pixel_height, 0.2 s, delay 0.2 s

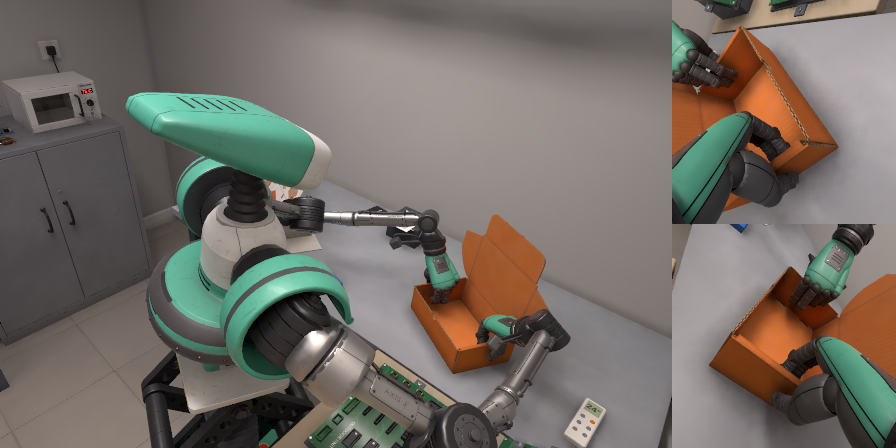R 404 795 715, 4 100 7, -30 -6 95, 4, tips 16 37 124, 23 56 123, 6 56 123, -10 43 55, -22 42 51. L 315 806 916, 11 96 25, -31 -21 93, 4, tips 16 -32 123, 22 -51 121, 5 -51 121, -10 -44 55, -22 -42 51. Base. Camera 843, 3 54 84, 100 -5 0

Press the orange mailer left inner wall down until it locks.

R488348047501487501496t504527488i499491496m499491495r500500501l501500500 L426297032498487501496t503472488i499503499m500504498r500501502l501501500 B500500500
